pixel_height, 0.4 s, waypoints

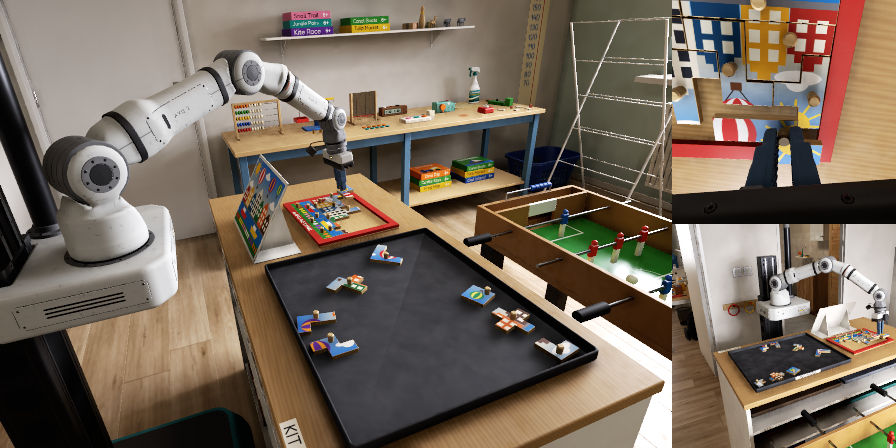R -5 474 1307, 9 100 5, -53 0 85, 10. Base. Camera 536, -2 42 91, 100 5 0

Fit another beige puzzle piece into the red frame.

R341188051500500500490
